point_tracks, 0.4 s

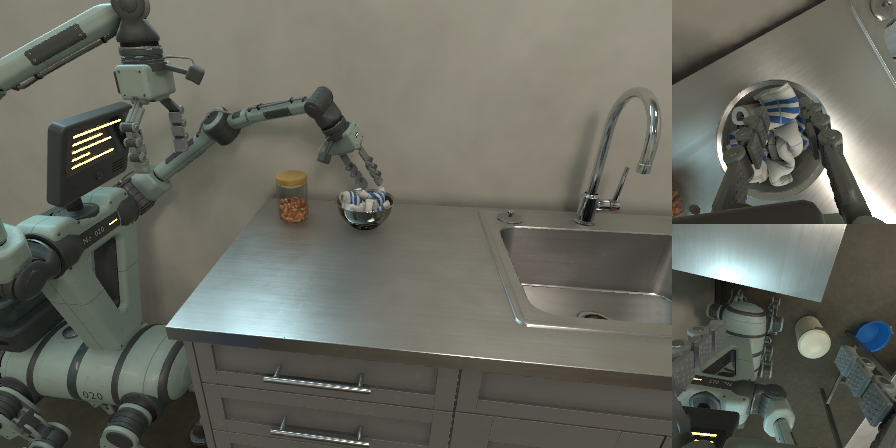R -302 -110 728, 2 90 44, -16 44 -89, 116. L 88 -116 1087, 52 68 52, 77 -11 -63, 36. Camera 1406, -2 -90 -44
0: (148.4, 89.4, 0.675)
1: (182.0, 149.5, 0.788)
2: (141.1, 173.0, 0.668)
10: (345.2, 143.2, 1.026)
11: (377.3, 176.8, 1.070)
12: (359.9, 180.6, 1.105)

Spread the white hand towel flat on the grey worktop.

0: (148.2, 89.5, 0.675)
1: (181.8, 149.6, 0.788)
2: (140.9, 173.1, 0.668)
10: (352.7, 154.4, 1.046)
11: (384.0, 186.9, 1.091)
12: (366.6, 190.4, 1.126)
